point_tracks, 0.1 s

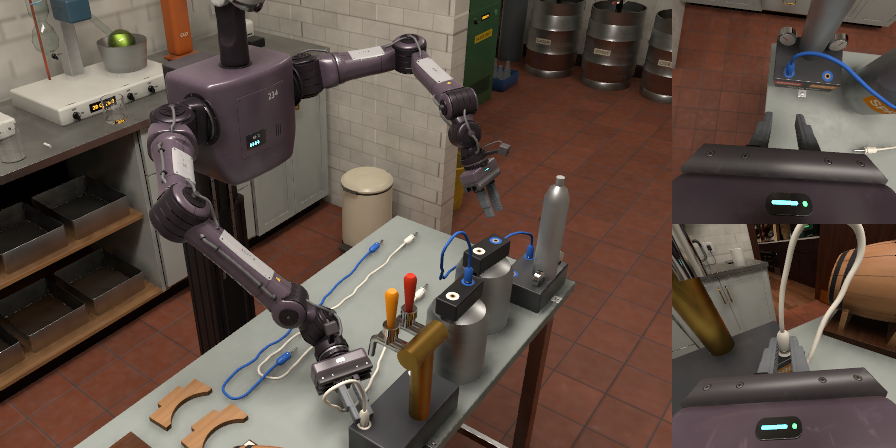R 48 352 1264, 39 69 -61, -92 24 -32, 16. L 401 -37 1733, 39 90 20, -62 42 -66, 32. Base. Camera 1041, -2 -85 -52
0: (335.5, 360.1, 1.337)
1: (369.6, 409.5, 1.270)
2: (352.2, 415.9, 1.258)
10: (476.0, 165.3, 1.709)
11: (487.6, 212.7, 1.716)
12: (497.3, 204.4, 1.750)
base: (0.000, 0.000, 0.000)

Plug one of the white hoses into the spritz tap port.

0: (334.6, 365.6, 1.343)
1: (364.9, 418.2, 1.280)
2: (355.2, 421.8, 1.273)
10: (476.7, 166.1, 1.706)
11: (488.3, 213.5, 1.713)
12: (498.0, 205.1, 1.748)
